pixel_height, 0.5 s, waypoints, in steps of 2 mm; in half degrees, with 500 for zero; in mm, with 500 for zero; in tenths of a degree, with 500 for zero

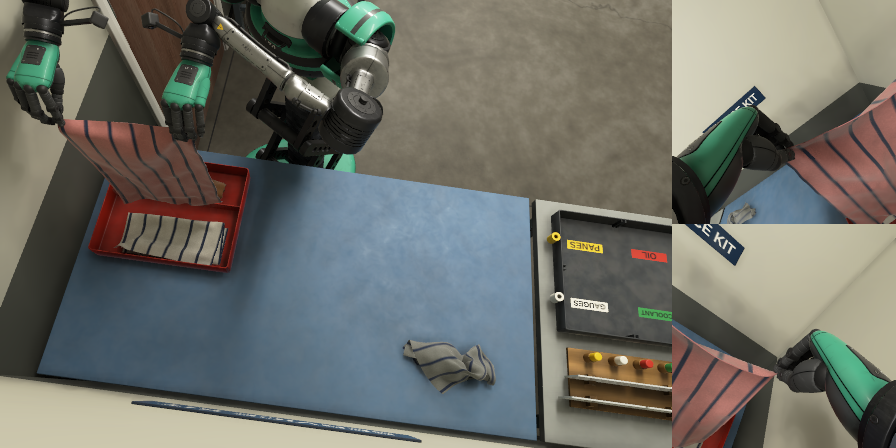R -493 791 511, -5 90 -43, -9 -43 -90, 0, tips 14 47 123, 23 51 126, 4 50 125, -13 47 122, -27 49 109. L -253 790 488, -11 90 -42, 21 43 88, 0, tips 16 -38 126, 20 -52 126, 4 -51 127, -12 -47 122, -27 -49 109. Base. Camera 2083, 6 93 36, 100 -7 0

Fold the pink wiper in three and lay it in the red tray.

R057117646502500500500t503517492i497487495m501494497r500500500l500500500 L179131646t502475489i499514494m501509495r500500500l500500500 B500500500
